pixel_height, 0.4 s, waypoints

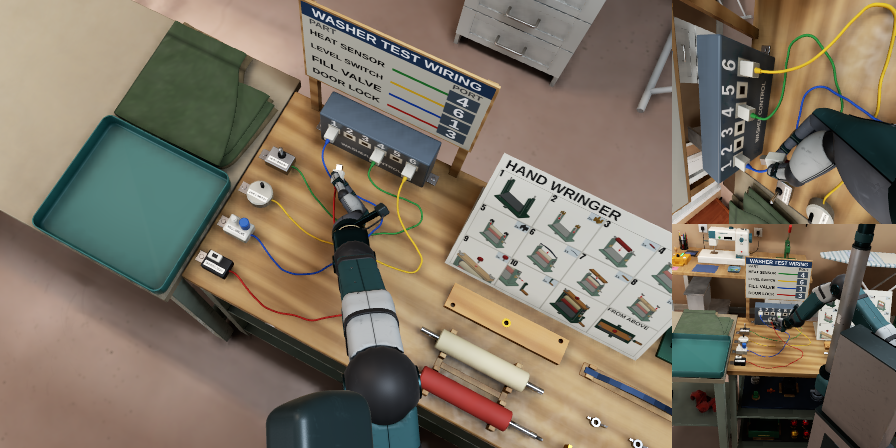R 3 1242 493, -39 10 92, 37 93 5, 5, tips 15 30 125, 16 55 126, 6 45 63. Base. Camera 1337, 0 95 31, 100 0 0

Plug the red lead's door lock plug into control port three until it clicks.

R353162085497528530495t502517495i502484494m500500500 B500500499
